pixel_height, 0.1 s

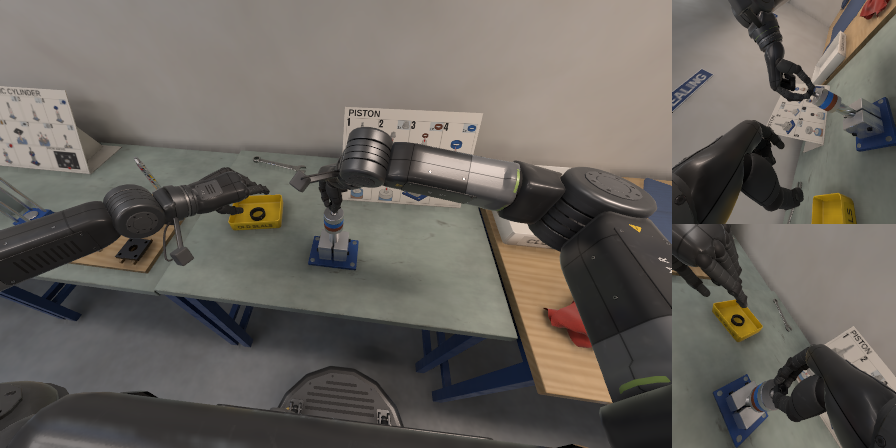R -9 423 398, 0 100 0, -38 0 92, 10, tips 15 34 124, 24 57 126, 6 61 125, -10 43 56, -22 42 51. L -197 420 407, 21 79 57, -83 45 -32, 43, tips 15 -7 124, 15 -86 125, 6 -43 74, -10 -41 66, -22 -39 60. Base. Head 6 50. Camera 640, 0 78 63, 100 0 0

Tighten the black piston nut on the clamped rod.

R331205213500500500490t500515495i499495498m500491496r500500500l500500500 L251200221500500500499t500500500i500500500m500500500r500500500l500500500 B500500500
